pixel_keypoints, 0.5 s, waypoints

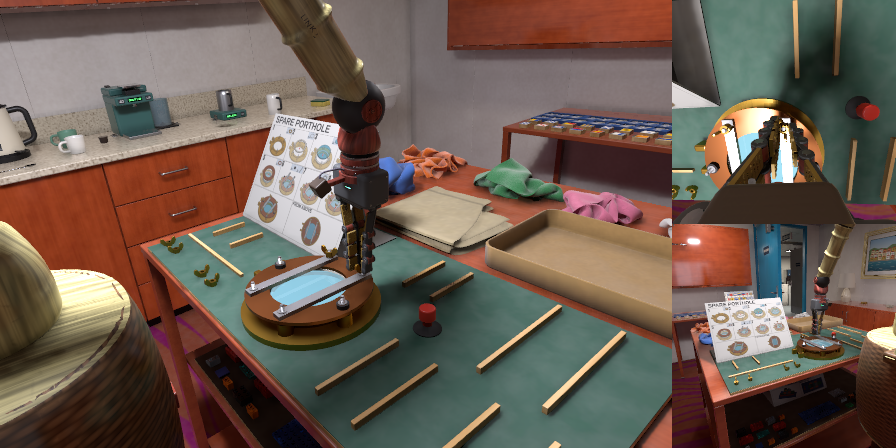R 47 66 830, 4 89 45, 60 34 -72, 14. Base. Camera 487, -8 -91 -40

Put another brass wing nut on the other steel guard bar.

R518465501526549496522558506 B500500500
